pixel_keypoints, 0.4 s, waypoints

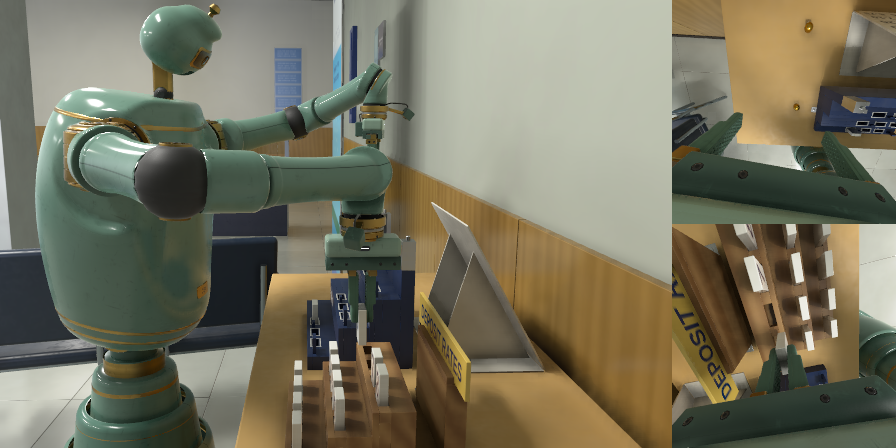R 39 137 925, 0 99 16, -100 1 -5, 11. L 93 -139 1503, -1 99 17, -13 17 -98, 110. Base. Camera 441, 1 -99 -17

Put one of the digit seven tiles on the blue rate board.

R494508658499606655488607655 L537342500 B500500500
